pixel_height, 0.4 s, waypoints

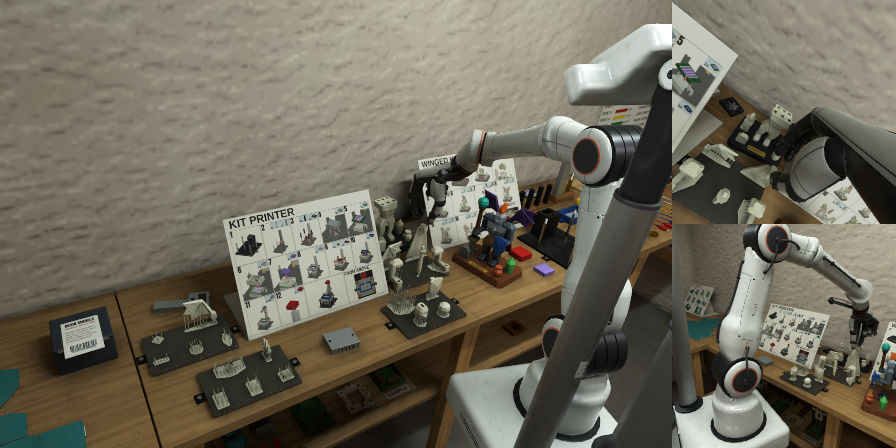R 308 680 1245, 0 100 1, -53 -1 85, 28, tips 22 42 177, 33 92 178, 9 91 178, -14 57 94, -30 55 84. Base. Camera 853, 3 51 86, 100 -6 0

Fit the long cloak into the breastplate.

R425215171499503499501t500500500i500500500m500500500r500500500l500500499 B500500500
